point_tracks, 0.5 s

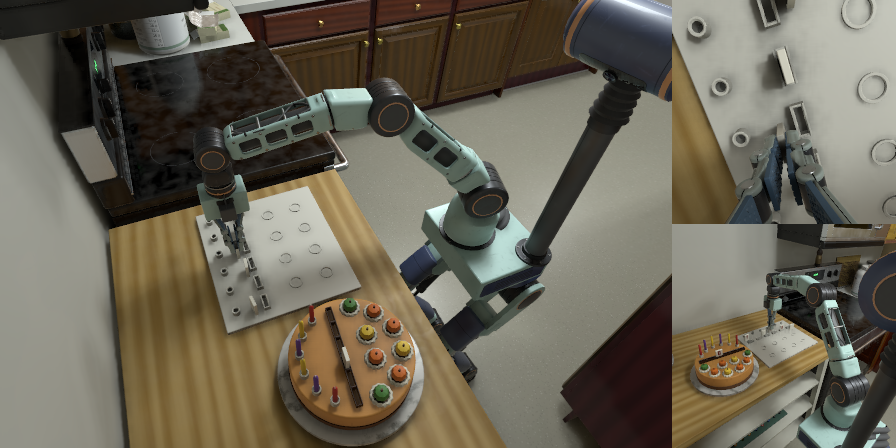R -240 46 1060, 0 67 74, 94 -26 24, 6. Base. Camera 1759, 1 -66 -75
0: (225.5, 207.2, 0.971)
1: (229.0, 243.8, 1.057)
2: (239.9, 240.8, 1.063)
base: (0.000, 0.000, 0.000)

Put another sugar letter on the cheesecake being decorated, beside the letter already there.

0: (223.0, 194.1, 0.935)
1: (227.4, 233.0, 1.021)
2: (237.7, 230.3, 1.027)
